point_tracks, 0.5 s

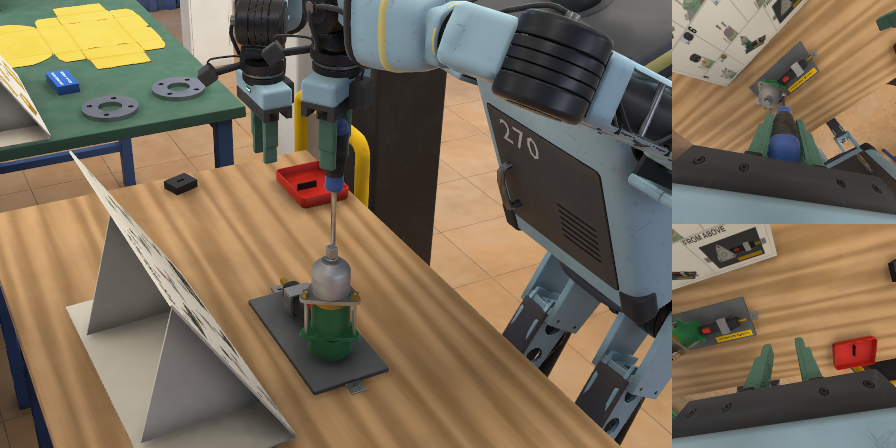R -112 -117 1431, -2 86 51, -45 -46 76, 31. L -2 -92 1204, -3 85 52, 43 -46 78, 29. Base. Camera 849, 2 -86 -51
0: (262.3, 77.5, 1.370)
1: (270.3, 155.5, 1.412)
2: (257.7, 142.5, 1.451)
10: (336.4, 68.7, 1.141)
11: (341.2, 146.4, 1.223)
12: (325.4, 161.0, 1.185)
base: (0.000, 0.000, 0.000)

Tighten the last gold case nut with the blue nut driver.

10: (336.2, 75.6, 1.146)
11: (338.3, 157.3, 1.215)
12: (329.3, 162.6, 1.202)
